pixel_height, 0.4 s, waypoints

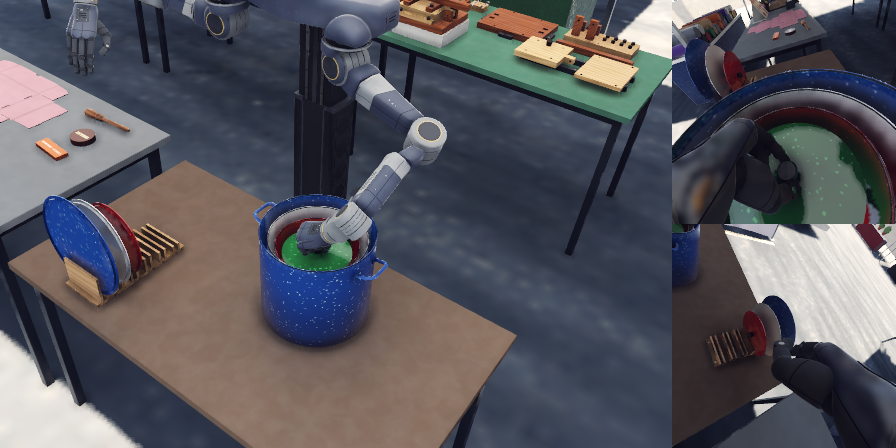R -620 823 1666, 0 99 14, -3 14 -99, 19, tips 51 87 76, 21 120 117, 4 123 122, -13 124 115, -30 109 99. L 6 1122 1250, 12 94 31, 93 0 -36, 11, tips 16 -29 124, 16 -64 125, 6 -45 63, -10 -43 56, -22 -41 51. Base. Camera 1345, 3 64 77, 100 -5 0

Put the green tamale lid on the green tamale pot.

R096056522500500500501t500500499i500500500r500500500l500500500 L316245226500500500506t500505500i500495500m500500500r500501500l501501501 B500500500
